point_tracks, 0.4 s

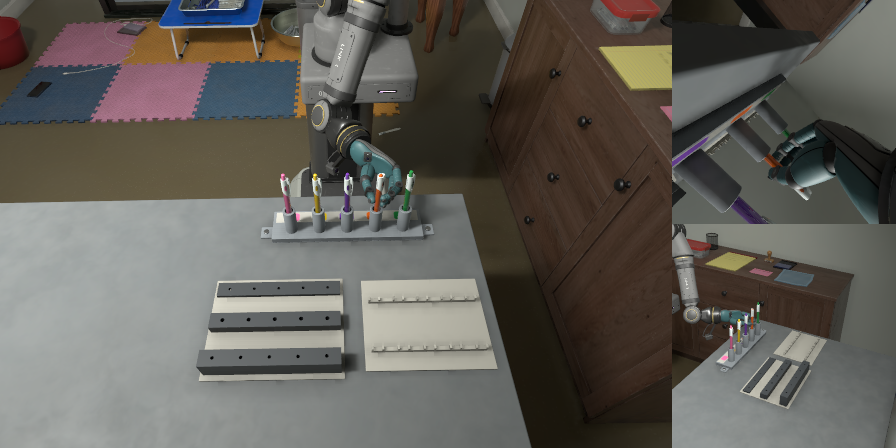R 70 -43 690, -14 78 -61, 99 10 -10, 6, tips 12 31 105, 20 49 106, 5 49 106. Base. Camera 602, -2 -62 -79
0: (381.9, 149.1, 0.763)
1: (369.1, 196.4, 0.691)
2: (384.4, 197.8, 0.688)
3: (0.012, 0.031, 0.105)
4: (0.020, 0.049, 0.106)
5: (0.005, 0.049, 0.106)
base: (0.000, 0.000, 0.000)

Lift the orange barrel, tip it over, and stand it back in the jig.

0: (382.9, 142.5, 0.751)
1: (371.7, 190.2, 0.678)
2: (383.8, 191.3, 0.676)
3: (0.013, 0.040, 0.102)
4: (0.019, 0.045, 0.104)
5: (0.006, 0.044, 0.104)
